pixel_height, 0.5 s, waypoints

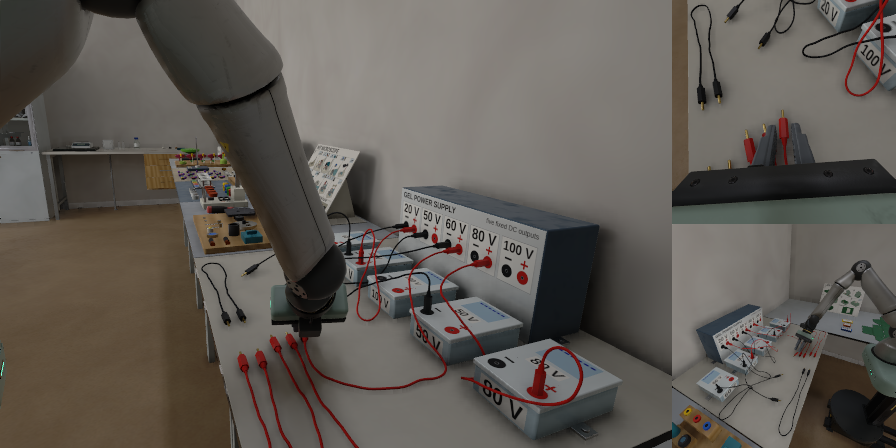R -42 339 622, -10 72 69, 99 0 14, 19. Base. Camera 375, 1 25 97, 100 -3 0

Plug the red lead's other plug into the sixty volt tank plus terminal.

R304330018 B500500500
